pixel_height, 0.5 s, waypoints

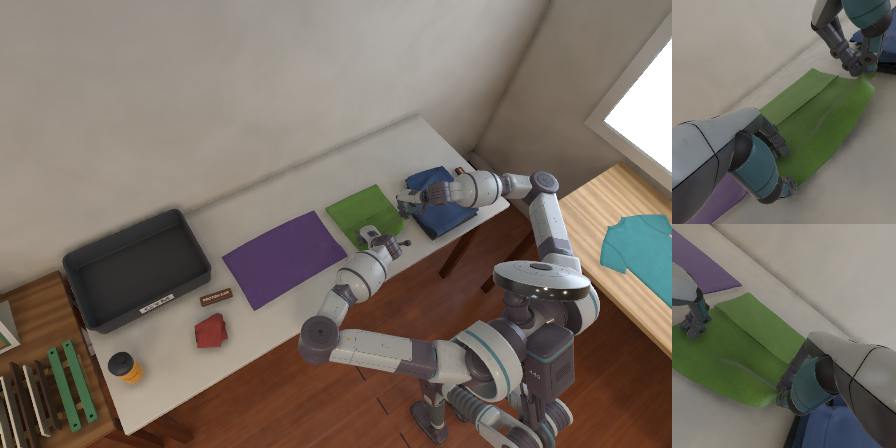R 419 1480 1025, 6 100 -7, -66 9 74, 0, tips 19 44 154, 26 63 155, 5 62 153. L 259 1522 880, -3 100 5, 43 6 -90, 36, tips 21 -29 153, 30 -86 155, 6 -85 155. Base. Camera 1546, 7 84 54, 100 -8 0

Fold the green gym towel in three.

R403213066t506530488i503480492m501494497 L365244022500500500484t500493500i500512500m500510500 B500500500
